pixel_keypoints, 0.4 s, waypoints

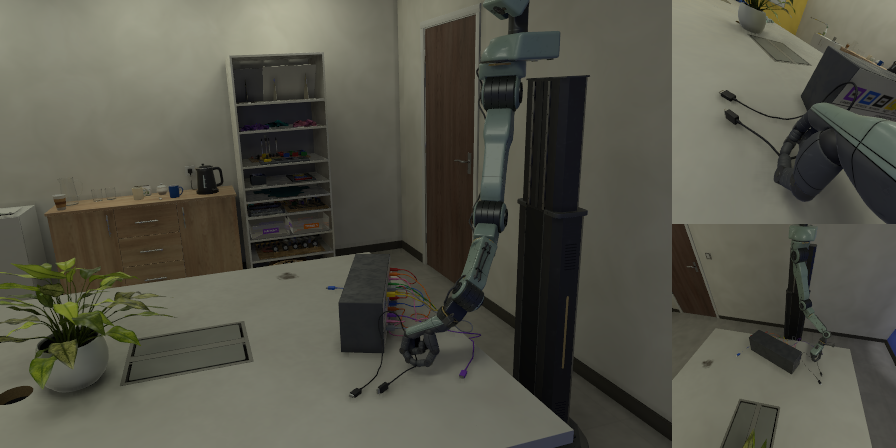R 237 416 1486, -9 99 6, -81 -11 58, 0, tips 22 48 129, 25 63 131, 8 54 76, -13 52 67. Base. Camera 1574, -5 -96 -26

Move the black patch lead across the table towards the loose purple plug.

R589653523t503521486i504480485m500500500r500499500 B500500500
